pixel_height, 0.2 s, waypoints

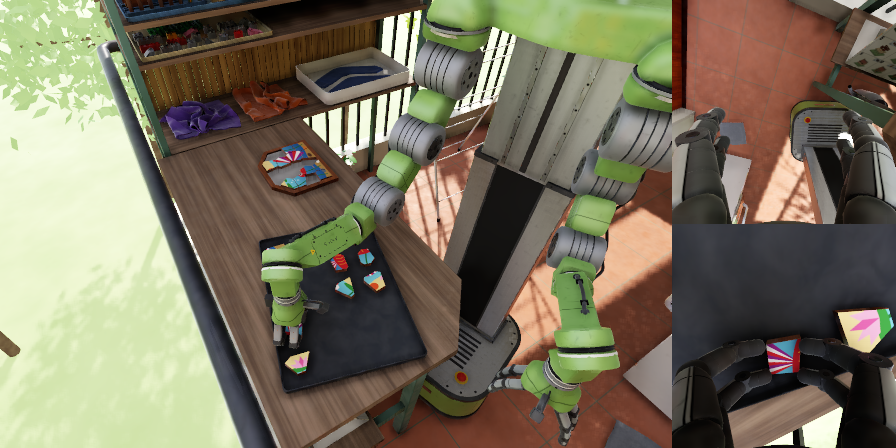R -111 860 479, 0 100 0, -15 0 -99, 32, tips 18 -26 131, 18 23 131, -18 22 131, -18 -22 131. L 391 833 291, 0 100 0, -73 0 68, 126, tips 18 74 147, 18 -74 147, -18 -74 147, -18 74 147. Base. Camera 872, -1 72 70, 100 1 0

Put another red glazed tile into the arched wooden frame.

R293329011500500500483t500505499i500495498m500494497r500506497 L529405039500500500500 B500500500
